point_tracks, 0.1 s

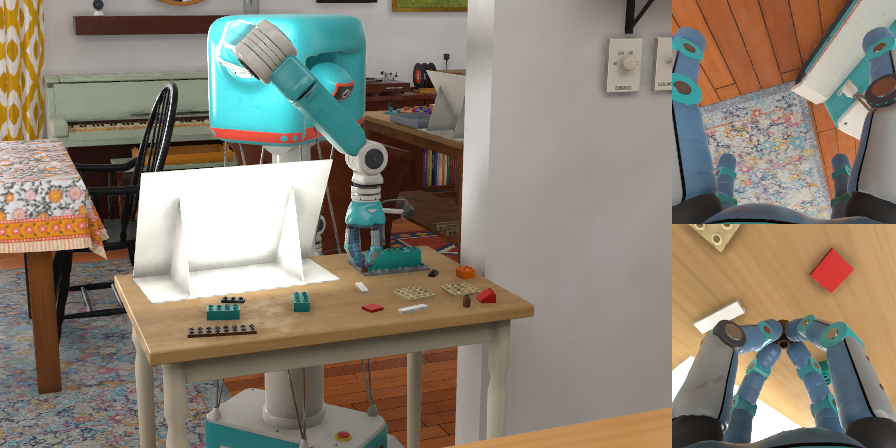R 59 75 1907, -1 98 20, -86 10 -50, 10, tips 0 -11 123, 11 0 123, 0 12 123, -13 0 123. L -66 210 2858, 5 98 17, 76 7 -65, 126, tips 0 73 123, 73 0 123, 0 -73 123, -73 0 123. Base. Camera 1339, 0 -97 -23
0: (364.7, 201.7, 1.883)
1: (370.3, 258.6, 1.915)
2: (357.7, 260.4, 1.900)
3: (0.000, -0.011, 0.123)
4: (0.011, 0.000, 0.123)
5: (0.000, 0.012, 0.123)
6: (-0.013, 0.000, 0.123)
10: (311.3, 253.2, 2.837)
11: (331.4, 294.5, 2.810)
12: (296.1, 288.7, 2.905)
13: (0.000, 0.073, 0.123)
14: (0.073, 0.000, 0.123)
15: (0.000, -0.073, 0.123)
16: (-0.073, 0.000, 0.123)
base: (0.000, 0.000, 0.000)

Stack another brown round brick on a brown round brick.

0: (373.1, 196.1, 1.933)
1: (376.2, 251.9, 1.963)
2: (368.9, 253.2, 1.951)
3: (-0.001, -0.001, 0.118)
4: (-0.002, 0.000, 0.116)
5: (-0.003, -0.003, 0.115)
6: (0.001, 0.000, 0.115)
10: (311.3, 253.2, 2.837)
11: (331.3, 294.5, 2.810)
12: (296.0, 288.7, 2.905)
